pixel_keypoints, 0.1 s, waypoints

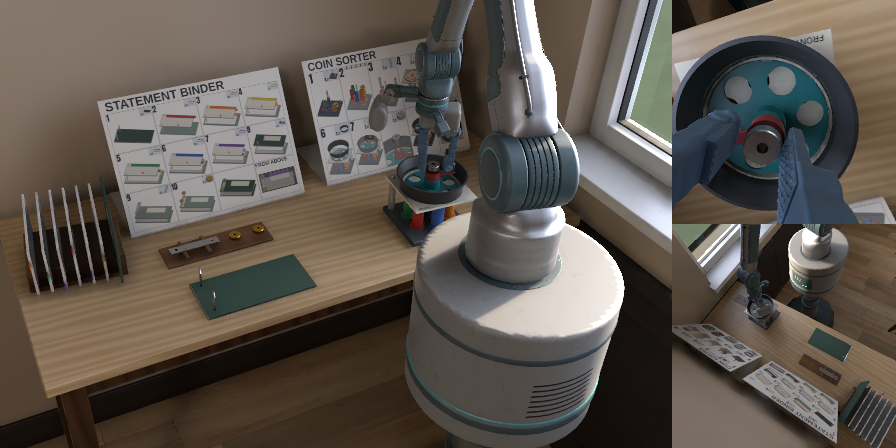R 196 -129 1741, -3 80 60, -99 -8 6, 36. Base. Camera 1076, 3 -81 -59

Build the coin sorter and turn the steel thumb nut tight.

R595339498601411502576414494 B500499500
